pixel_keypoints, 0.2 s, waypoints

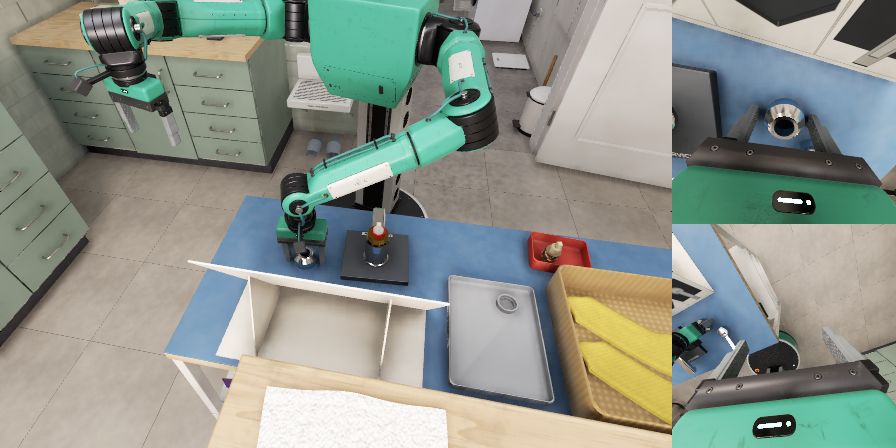R -393 -197 826, 1 69 73, -90 -31 31, 110. L -75 83 949, 2 70 72, -99 -8 11, 73. Camera 759, -1 -69 -72

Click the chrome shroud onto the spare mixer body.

R296283500341373500296352500 L465498500457547498480550502
